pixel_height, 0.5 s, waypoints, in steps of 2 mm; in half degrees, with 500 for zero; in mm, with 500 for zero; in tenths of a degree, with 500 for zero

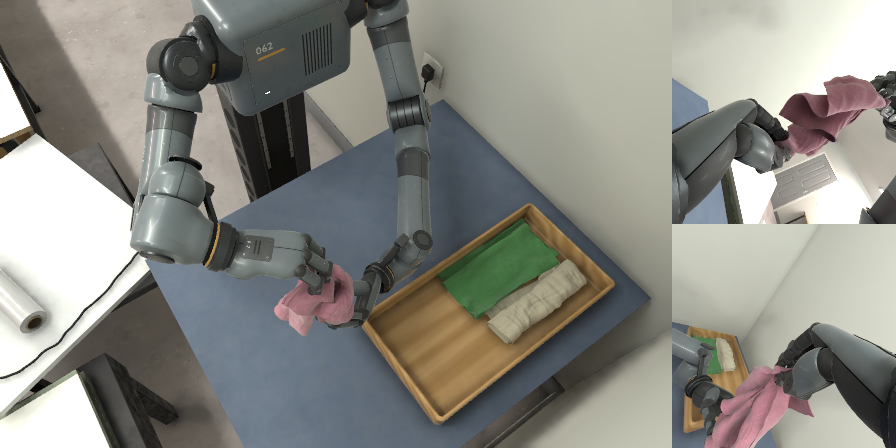R -47 694 321, 41 91 0, 91 -41 -11, 1, tips 18 41 121, 24 58 124, 6 60 125, -13 52 121. L -38 887 349, -92 -37 -12, -13 0 99, 0, tips 15 -44 122, 24 -54 124, 6 -56 124, -13 -51 121. Base. Camera 1938, -1 87 50, 100 1 0

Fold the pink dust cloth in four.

R301276616515512502499t502521490i499485494m500489495r500501500 L334293531501514469500t504480491i499514494m500505498r500500500 B500500500
